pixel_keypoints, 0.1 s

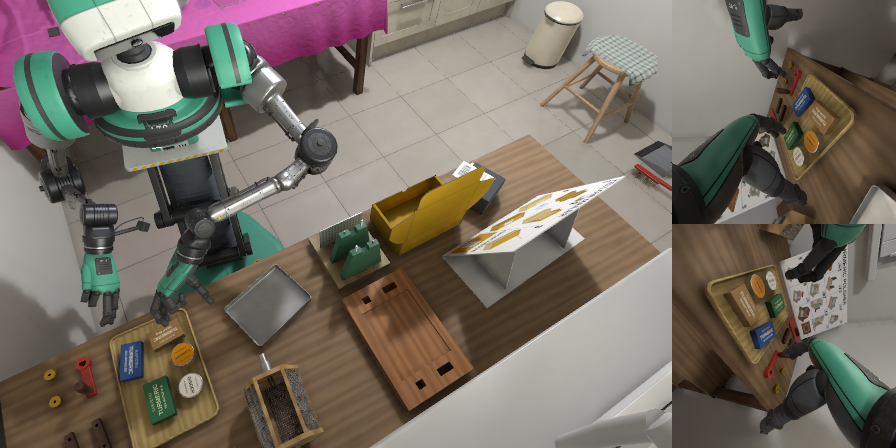R -574 188 1004, -51 70 51, 54 72 -44, 96, tips 15 -12 123, 24 105 124, 6 106 125, -10 40 66, -21 39 60. L -353 203 976, 23 87 43, 89 -37 27, 92, tips 15 8 124, 24 -97 126, 6 -101 125, -10 -40 67, -21 -39 60. Base. Camera 1883, 3 -54 -84

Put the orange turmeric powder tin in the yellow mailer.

R277566500t500500500m499500500r500500500l500500500 L320594505363635508322669505t500493501i500502500m500504500r500500500l500500500 B500500500
